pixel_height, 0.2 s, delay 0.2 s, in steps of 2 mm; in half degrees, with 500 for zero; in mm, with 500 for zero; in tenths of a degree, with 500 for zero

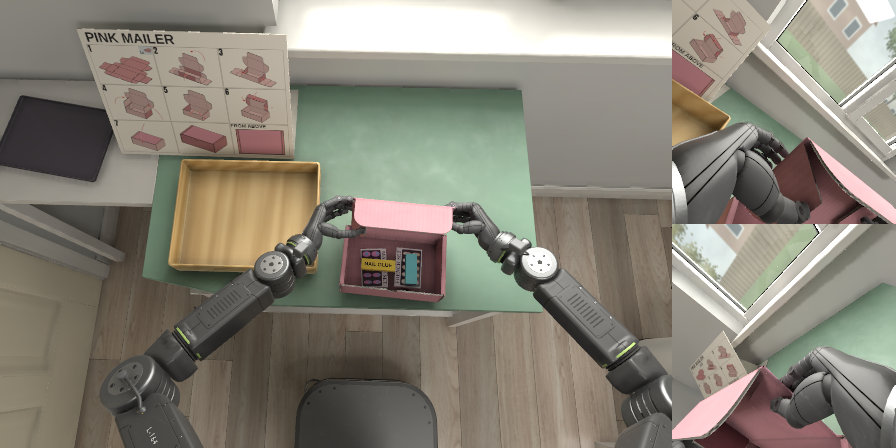R 204 896 278, -99 14 9, 12 20 97, 0, tips 13 32 103, 18 44 105, 5 46 103, -10 47 100, -22 49 91. L 35 896 282, 97 15 18, 20 -20 -96, 53, tips 12 -4 104, 18 -70 106, 3 -70 105, -11 -69 102, -23 -72 92. Base. Camera 1829, 0 96 28, 100 0 0

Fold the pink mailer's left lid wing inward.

R439216467500500500500t506532481i498478488m499487492r500497499l500500500 L355214466497533498496t502495501l500500500 B500500500
